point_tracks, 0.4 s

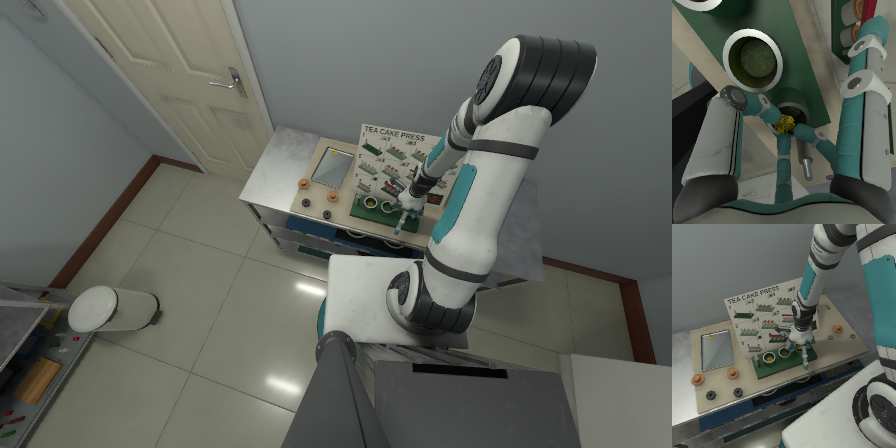R 286 -55 931, 0 40 92, 99 12 -5, 24, tips 0 -20 132, 104 -34 137, 12 16 132, -12 16 132, -106 -34 135. Base. Camera 919, 0 -40 -92
0: (413.1, 194.9, 0.821)
1: (398.5, 209.2, 0.932)
2: (409.2, 210.5, 0.930)
3: (0.000, -0.020, 0.132)
4: (0.104, -0.034, 0.137)
5: (0.012, 0.016, 0.132)
6: (-0.012, 0.016, 0.132)
7: (-0.106, -0.034, 0.135)
base: (0.000, 0.000, 0.000)

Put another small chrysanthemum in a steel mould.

0: (412.7, 195.9, 0.827)
1: (398.4, 210.0, 0.938)
2: (408.7, 211.2, 0.936)
3: (0.000, -0.019, 0.132)
4: (0.108, -0.035, 0.134)
5: (0.012, 0.015, 0.132)
6: (-0.013, 0.015, 0.132)
7: (-0.109, -0.035, 0.133)
